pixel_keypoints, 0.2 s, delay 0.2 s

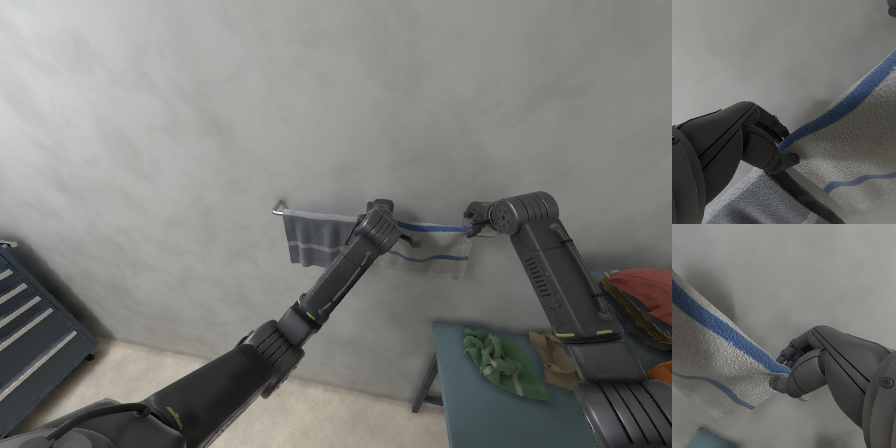R 338 14 623, 5 62 78, 14 -78 61, 16, tips 13 24 105, 18 52 105, 3 53 104, -11 51 103, -23 51 92. L 129 -5 655, 12 38 92, -18 92 -36, 16, tips 13 -23 105, 18 -52 106, 3 -53 106, -11 -49 102, -23 -48 92. Base. Head 20 34. Camera 1629, 0 -82 -57

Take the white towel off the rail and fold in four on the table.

R652455496632510504630501489t501517496i500494498m500499499r500499499l500500500 L550464496546500501548490492t501481494i500509497m500505498r500500500l500501500 B500500500 E499500
